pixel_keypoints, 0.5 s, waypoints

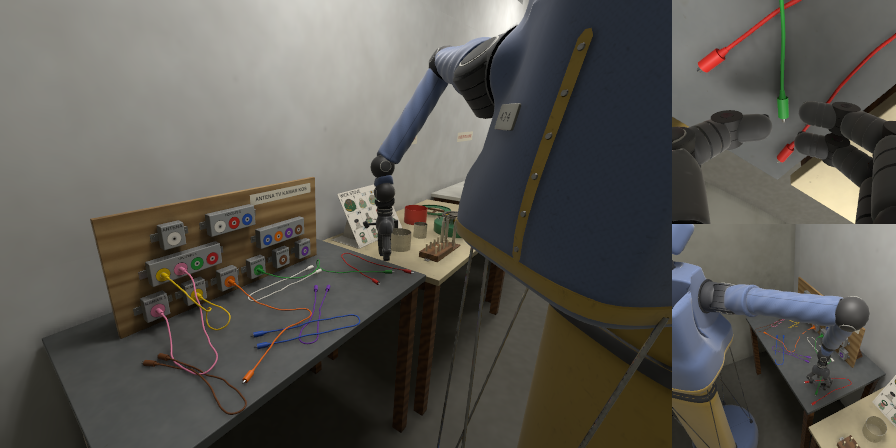R 198 131 1319, 6 95 30, 7 -31 95, 21, tips 0 -22 158, 15 22 160, -15 21 160. Base. Camera 610, 0 -95 -31

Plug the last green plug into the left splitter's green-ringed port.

R544519508546566503544557512t500499500i500501500m500500500 B500500500
